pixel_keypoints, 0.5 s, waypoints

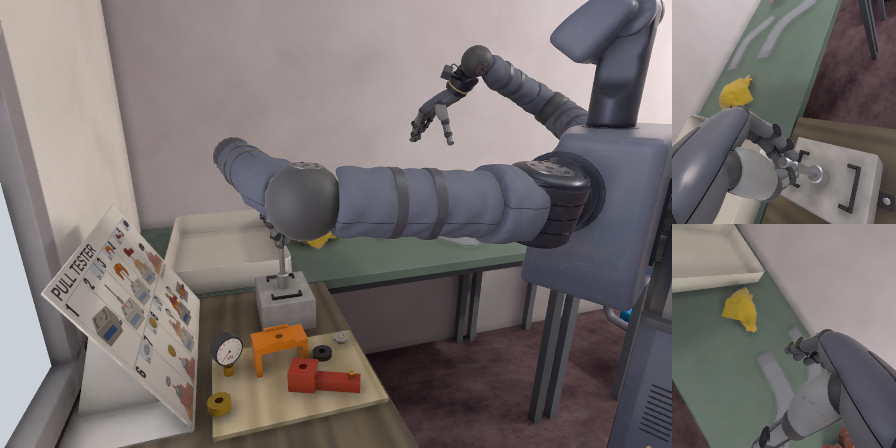R 262 -233 1118, 1 95 32, -70 -22 68, 96, tips 15 -12 123, 21 106 124, 4 106 125, -13 107 122, -28 104 102. L -122 35 887, 1 95 31, -48 28 -83, 2, tips 17 -39 123, 24 -55 125, 5 -55 124, -10 -41 58, -21 -40 52. Base. Camera 505, -1 -95 -32

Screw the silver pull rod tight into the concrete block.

R596304501612375501576370501 L440443502440523512446522493t498487495i498507497m500505497r500498498l500499499 B500500500
